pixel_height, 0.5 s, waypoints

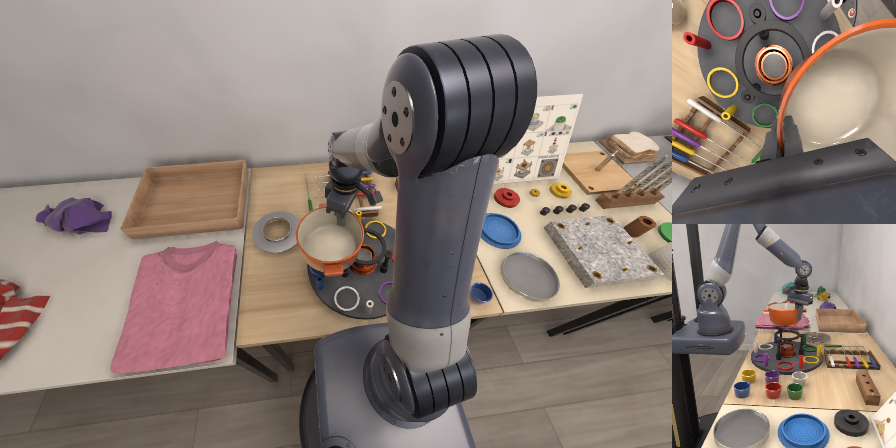R 17 581 429, -3 100 -7, -39 -8 -92, 5. Base. Head -7 54. Camera 764, 0 81 58, 100 0 0

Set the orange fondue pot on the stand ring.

R373214171499498501495 B500500500
